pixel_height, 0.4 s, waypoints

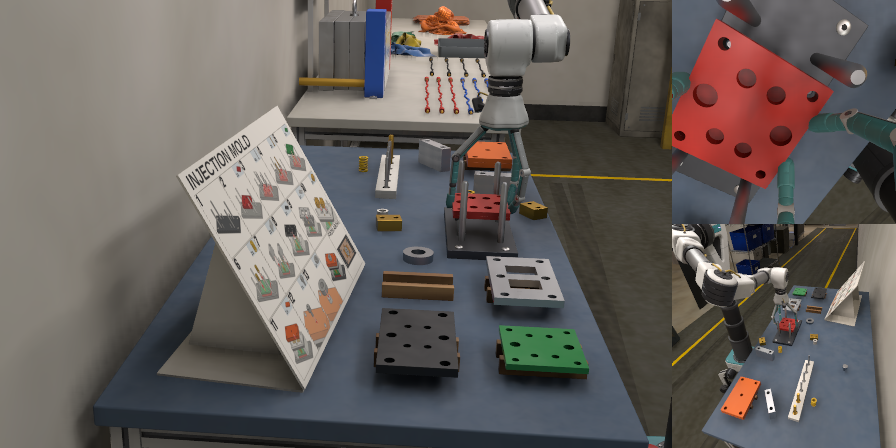R 305 467 1462, 3 100 0, 100 -3 -8, 85, tips 0 -90 197, 20 17 198, -25 17 198. Base. Camera 532, 0 33 94, 100 -1 0

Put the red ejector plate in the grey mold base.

R499208054499499500485t500539505i496473495m504477496 B500500500
